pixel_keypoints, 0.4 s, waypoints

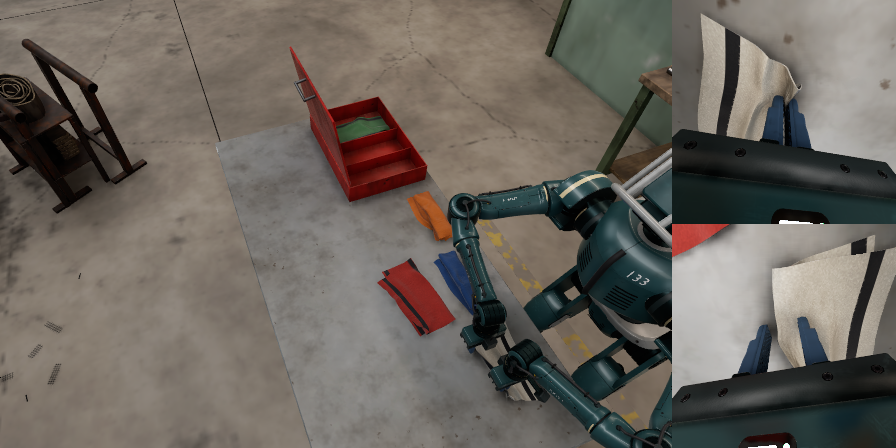R 410 353 1374, 8 61 79, 94 -31 15, 33. L 459 443 1300, 3 62 79, -94 28 -19, 5. Base. Camera 1319, -3 -62 -78

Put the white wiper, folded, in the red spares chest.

R649654503633684502647676502 L677715501660742500670736501 B500500500
